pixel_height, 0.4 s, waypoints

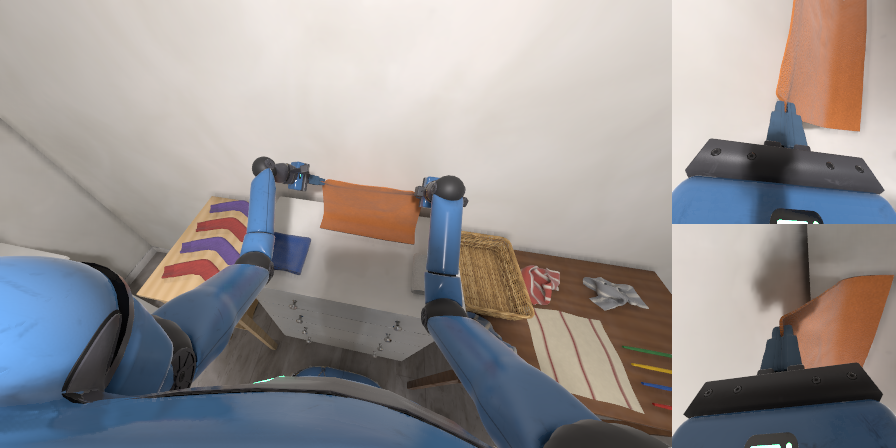R 306 567 582, 7 74 67, -15 67 -72, 3. L -59 569 656, 74 56 38, -14 68 -72, 2. Base. Head 11 52. Camera 1154, 0 78 62, 100 0 0

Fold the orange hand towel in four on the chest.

R417195550497500500497 L322183547497499502498 B500500500
